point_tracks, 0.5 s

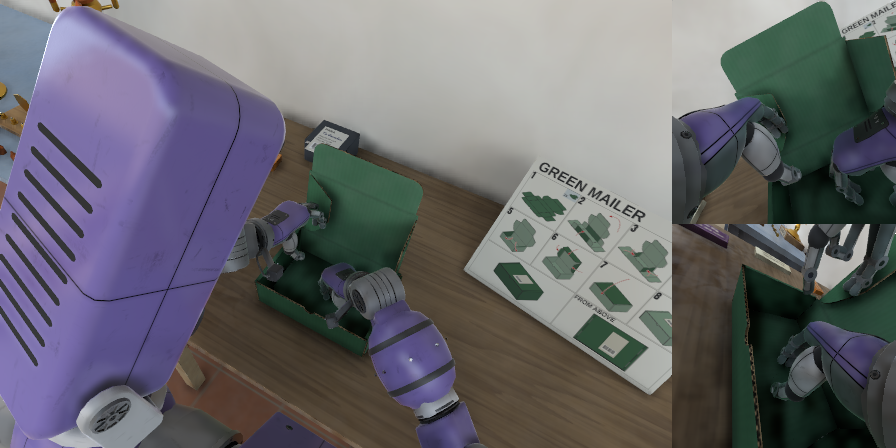R -4 167 863, -6 64 77, -45 -71 55, 32, tips 15 22 124, 23 69 125, 6 71 125, -10 41 65. L -55 29 823, 30 39 87, -47 85 -22, 60, tips 15 -9 125, 24 -85 125, 6 -84 125, -10 -40 66. Base. Camera 788, 6 -63 -77
0: (336.8, 270.7, 0.771)
1: (338.8, 311.6, 0.849)
2: (327.9, 291.5, 0.877)
3: (0.015, 0.022, 0.124)
4: (0.023, 0.069, 0.125)
5: (0.006, 0.071, 0.125)
6: (-0.010, 0.041, 0.065)
10: (284.1, 212.9, 0.718)
11: (298.4, 254.7, 0.813)
12: (317.7, 220.6, 0.832)
13: (0.015, -0.009, 0.125)
14: (0.024, -0.085, 0.125)
15: (0.006, -0.084, 0.125)
16: (-0.010, -0.040, 0.066)
base: (0.000, 0.000, 0.000)

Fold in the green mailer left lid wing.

0: (336.7, 274.5, 0.779)
1: (338.7, 314.9, 0.856)
2: (327.6, 294.4, 0.886)
3: (0.015, 0.023, 0.125)
4: (0.023, 0.072, 0.126)
5: (0.006, 0.072, 0.125)
10: (261.3, 217.4, 0.681)
11: (254.5, 268.9, 0.760)
12: (291.9, 248.4, 0.786)
13: (0.015, -0.010, 0.124)
14: (0.023, -0.085, 0.125)
15: (0.006, -0.085, 0.125)
